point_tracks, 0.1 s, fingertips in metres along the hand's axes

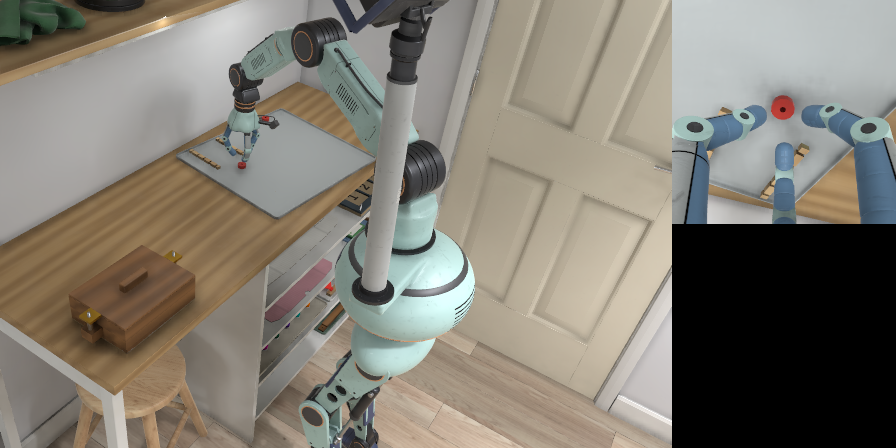R -279 -211 1964, -13 79 60, -62 41 -67, 35, tips 0 -26 146, 22 13 147, -22 13 147. Base. Camera 1115, 13 -79 -60
0: (243.1, 116.2, 1.892)
1: (247.9, 148.7, 1.983)
2: (234.6, 155.1, 1.946)
3 thumb: (0.000, -0.026, 0.146)
4 index: (0.022, 0.013, 0.147)
5 middle: (-0.022, 0.013, 0.147)
base: (0.000, 0.000, 0.000)

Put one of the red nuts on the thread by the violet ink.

0: (243.4, 118.4, 1.895)
1: (248.0, 150.7, 1.986)
2: (234.8, 157.1, 1.949)
